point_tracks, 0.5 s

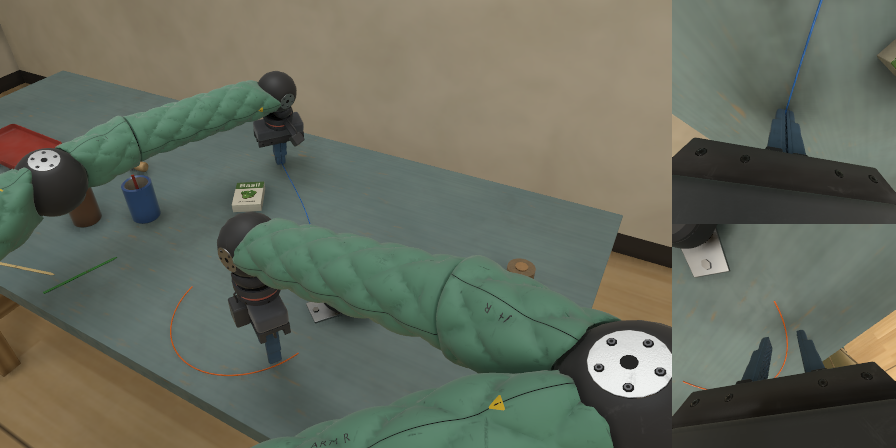R -105 191 881, 5 78 62, 43 54 -72, 36. L -139 -164 1396, -4 62 79, -93 26 -25, 0. Camera 742, -5 -78 -62
0: (258.1, 289.8, 0.807)
1: (262.2, 331.7, 0.901)
2: (274.3, 356.6, 0.861)
10: (277.3, 120.9, 1.302)
11: (275.3, 158.3, 1.393)
12: (283.1, 156.4, 1.399)

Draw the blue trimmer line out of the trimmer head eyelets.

0: (260.6, 302.7, 0.822)
1: (267.5, 348.0, 0.908)
2: (274.4, 362.0, 0.885)
10: (277.5, 120.7, 1.301)
11: (270.4, 159.3, 1.390)
12: (288.3, 155.1, 1.402)
